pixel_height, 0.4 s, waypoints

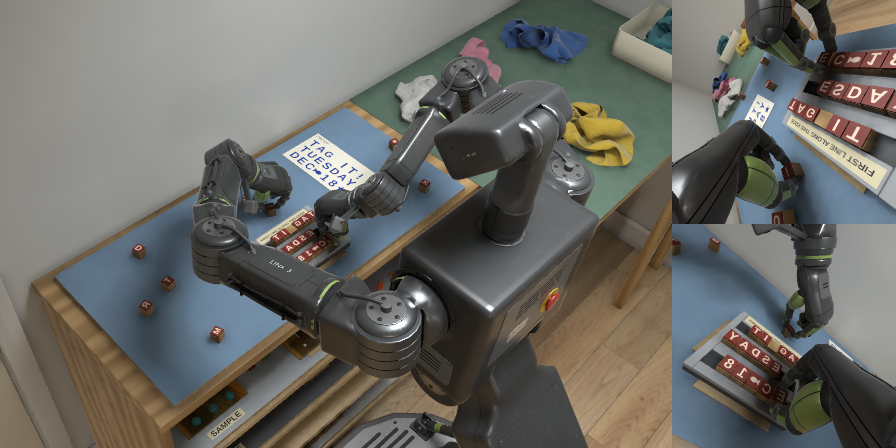R 53 1145 1043, -2 100 2, -72 -3 69, 7, tips 16 30 124, 16 60 125, 6 45 63, -10 42 56, -22 41 51. L -74 1164 1141, -10 97 22, -92 0 -39, 8, tips 15 -30 125, 15 -62 126, 6 -44 74, -10 -40 66, -21 -39 60. Base. Camera 1203, 4 73 68, 100 -6 0

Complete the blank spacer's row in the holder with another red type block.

R328236052500500500493t501514496i502486495m500500500r499500501l500500500 L270205039500500500492t501487496i502514495m500500497r500500497l501500497 B500500500
